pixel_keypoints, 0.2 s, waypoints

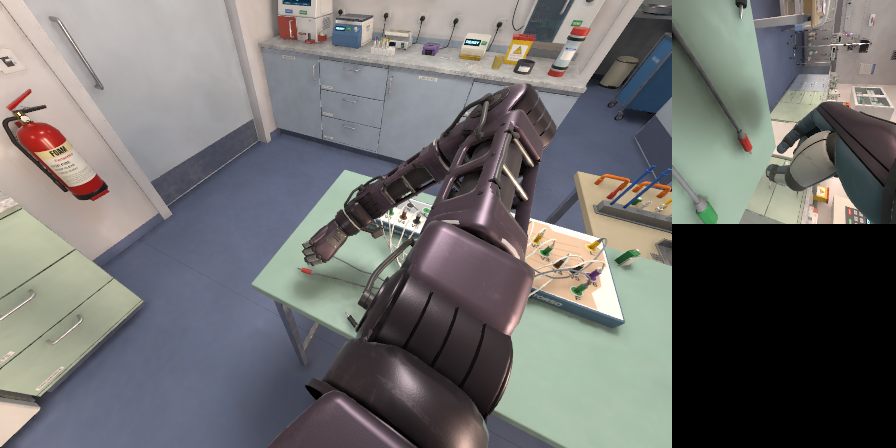R -62 76 606, -63 29 72, -40 67 -62, 8, tips 12 25 104, 13 54 105, 5 37 63, -8 34 55, -18 33 50. Base. Head -56 48. Camera 1412, 0 -67 -74

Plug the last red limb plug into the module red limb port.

R503540512472551501468561508t500500500i500500500m500499499r500500500l500500499 B500500500
